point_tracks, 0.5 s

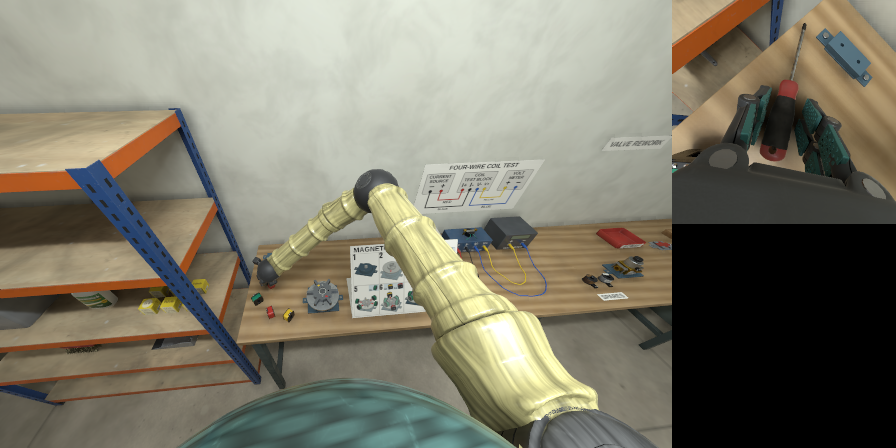R -309 241 1015, -30 33 90, 83 -38 42, 44. Base. Camera 884, 0 -75 -66
0: (267.8, 272.8, 0.908)
1: (260.1, 279.6, 1.002)
2: (273.5, 272.9, 1.029)
base: (0.000, 0.000, 0.000)

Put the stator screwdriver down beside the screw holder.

0: (262.3, 261.9, 0.934)
1: (259.8, 279.0, 1.011)
2: (273.1, 272.5, 1.038)
